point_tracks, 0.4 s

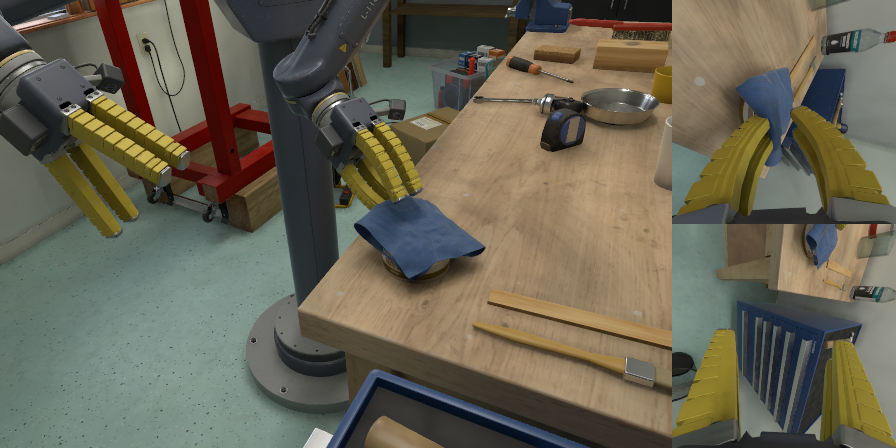R -197 -23 522, 67 70 24, 64 -39 -66, 108. L 89 -29 666, 55 78 -29, 26 -49 -83, 19. Camera 429, -7 -83 -55
0: (57.0, 116.7, 0.493)
1: (127.1, 224.9, 0.564)
2: (174.5, 174.1, 0.479)
10: (351.3, 136.8, 0.701)
11: (406.5, 193.8, 0.649)
12: (395.8, 209.1, 0.682)

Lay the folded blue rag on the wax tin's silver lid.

0: (57.0, 116.7, 0.493)
1: (127.1, 224.9, 0.564)
2: (174.4, 174.1, 0.479)
10: (354.8, 124.7, 0.682)
11: (412.9, 185.4, 0.632)
12: (390.5, 207.0, 0.690)
